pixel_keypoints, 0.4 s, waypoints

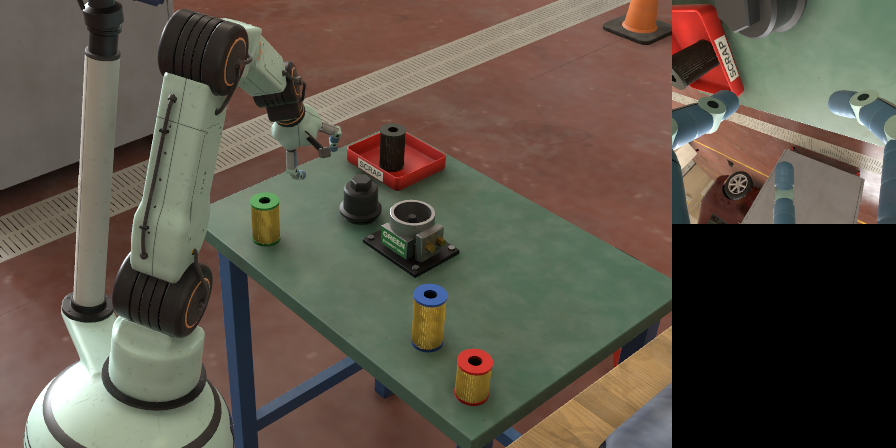R -52 -140 1900, 21 40 89, -96 24 12, 77, tips 0 -47 146, 40 23 146, -40 24 146. Base. Camera 1131, 0 -82 -58

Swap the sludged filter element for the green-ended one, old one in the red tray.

R419367467457416469404435461t500500500i500501500m500500500 B500500500
